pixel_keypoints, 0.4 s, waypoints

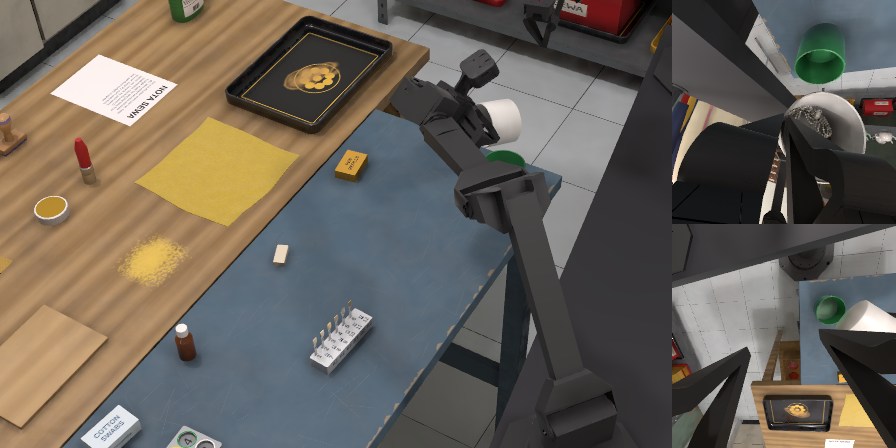R 348 -322 1847, 10 66 74, -37 72 -59, 66. L 259 -144 1832, 73 25 64, -38 -63 68, 4. Camera 1377, -6 -70 -71

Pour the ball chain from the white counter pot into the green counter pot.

R712129500715184500702232500 L608334502655362500660371502
